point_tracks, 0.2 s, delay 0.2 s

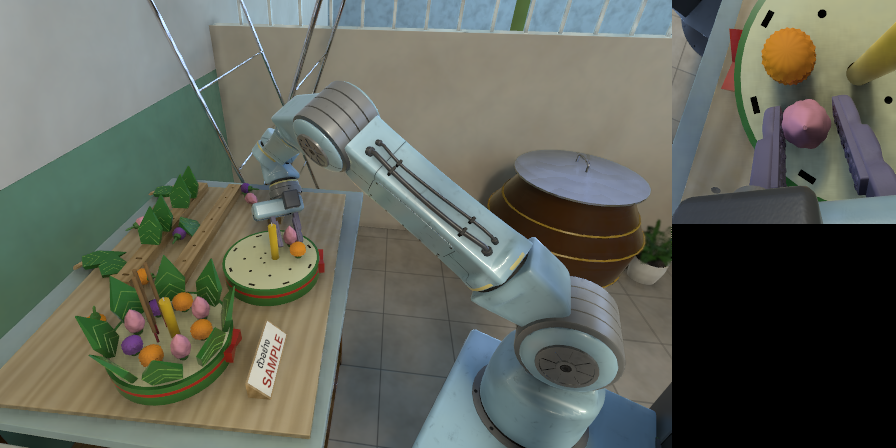R -84 29 809, 24 97 -9, -92 20 -32, 32. Base. Camera 547, 1 -83 -56
0: (282.6, 182.5, 0.820)
1: (307.1, 234.1, 0.818)
2: (283.8, 239.2, 0.801)
base: (0.000, 0.000, 0.000)

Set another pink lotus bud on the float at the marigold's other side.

0: (280.7, 163.1, 0.813)
1: (304.9, 215.4, 0.815)
2: (281.6, 220.2, 0.798)
